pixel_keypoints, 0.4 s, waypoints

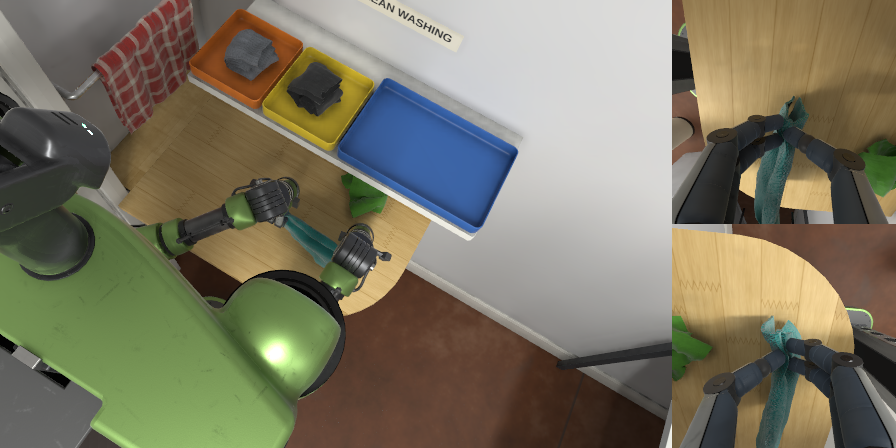R 38 86 1220, -11 37 92, -34 86 -38, 0, tips 0 -7 141, 12 10 144, -12 10 145. L -139 -25 1240, -11 36 93, 47 -80 37, 0, tips 0 8 141, 12 -8 144, -12 -8 144. Base. Camera 1284, 11 -36 -93

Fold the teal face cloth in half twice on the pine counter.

R514546468508564470506571472t500520489i500481491m500482491 L438474468440497471436506471t500480488i500517492m500517492 B500500500
